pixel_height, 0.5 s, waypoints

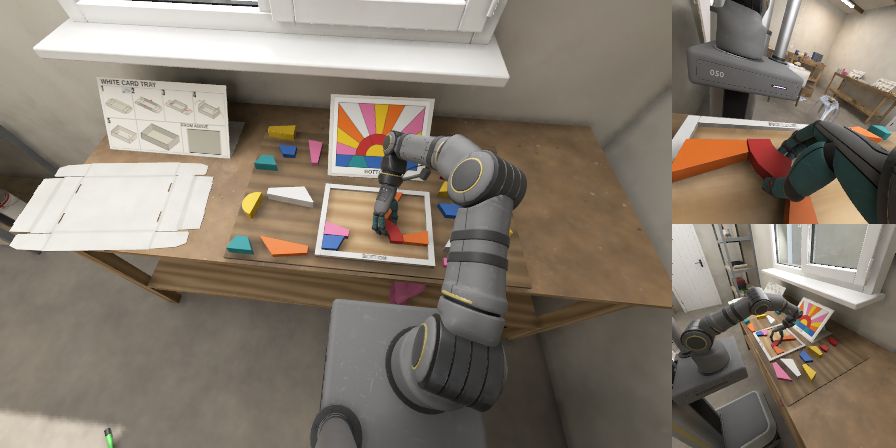R 146 659 381, 28 89 -35, -69 -7 -72, 30, tips 13 17 104, 17 60 106, 3 59 105. Base. Camera 693, 0 86 51, 100 0 0

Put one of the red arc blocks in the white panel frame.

R388226033500500500511t500495500i500507500m500505500 B500500500
